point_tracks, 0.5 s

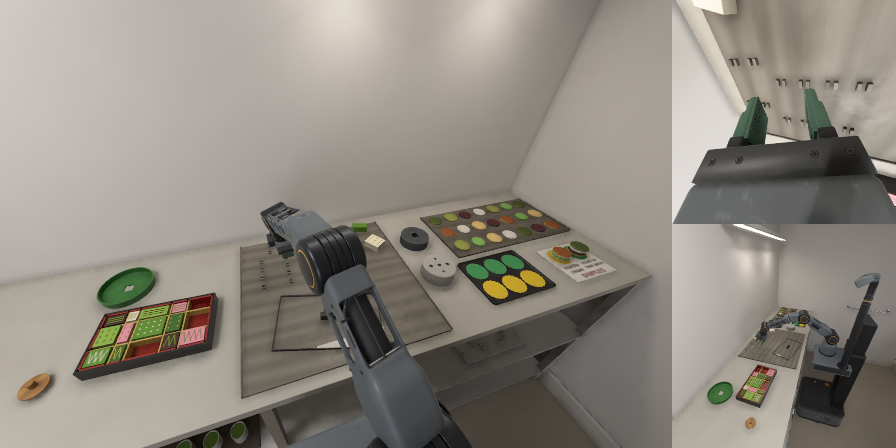R -174 82 877, -3 53 84, 32 80 -50, 48. Base. Head -18 37. Camera 682, 0 -80 -60
0: (279.6, 228.7, 0.775)
1: (283.0, 238.4, 0.894)
2: (287.3, 254.9, 0.860)
base: (0.000, 0.000, 0.000)
head: (-0.314, 0.646)

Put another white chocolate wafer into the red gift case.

0: (302.5, 216.5, 0.827)
1: (295.9, 227.6, 0.942)
2: (317.1, 235.7, 0.927)
